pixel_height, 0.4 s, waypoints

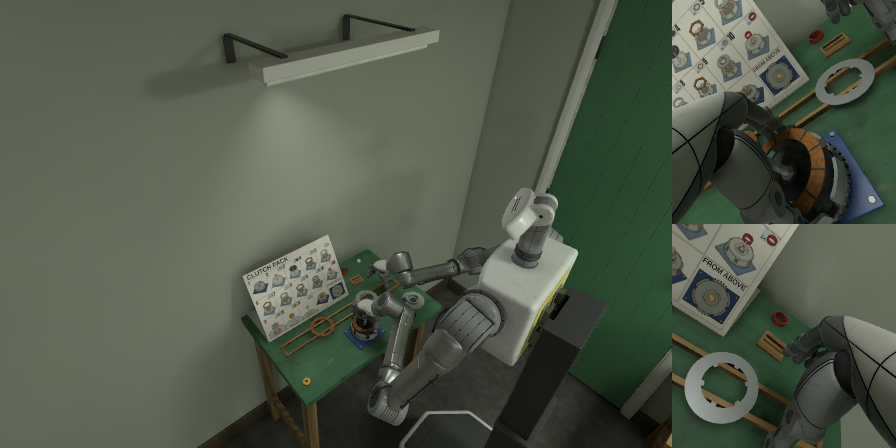R 176 1282 1251, 1 100 2, -57 -2 82, 104, tips 9 -10 133, 25 112 135, 6 112 135, -11 113 131. L 113 1304 1059, -5 100 -1, 66 3 -75, 98, tips 10 5 134, 26 -109 135, 7 -110 135, -11 -47 60. Camera 1377, -1 61 80, 100 1 0

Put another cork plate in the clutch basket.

R377282095500500500499t500500500i500500500m500499500r500499500 L365320070504502498501t500501500i500499500m500499500r500500500
